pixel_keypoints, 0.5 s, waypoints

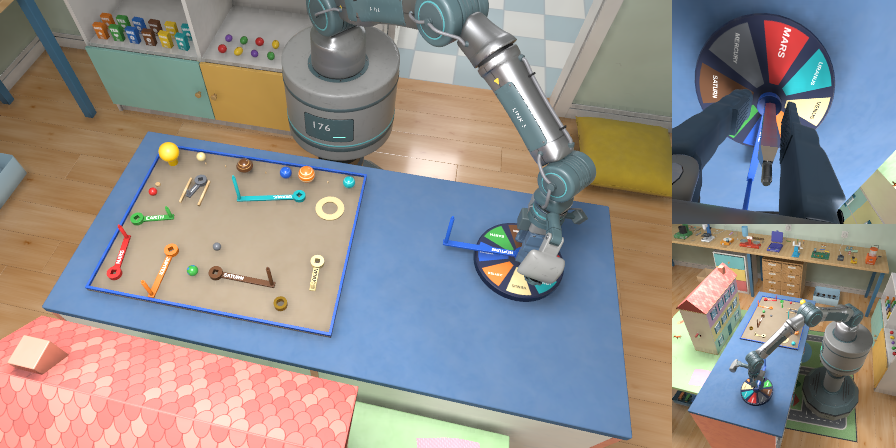R 417 71 1086, -1 64 77, -23 75 -62, 40. Base. Camera 1009, -1 -56 -83

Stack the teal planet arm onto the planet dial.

R713442411692487421694519417
